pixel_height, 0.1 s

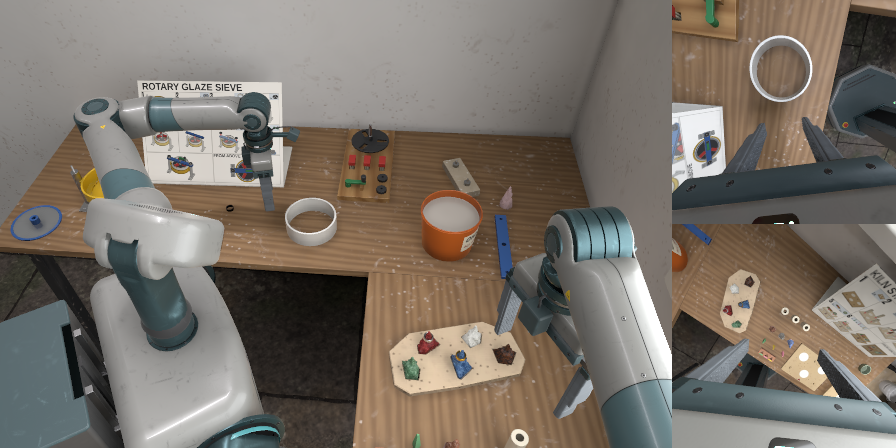R 251 698 382, 0 100 0, 38 0 -93, 128. L -209 968 1024, 0 100 -1, 15 -1 -99, 66. Base. Camera 1096, -3 72 69, 100 3 0

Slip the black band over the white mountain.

R532364399 L248184127501500501501 B500500500
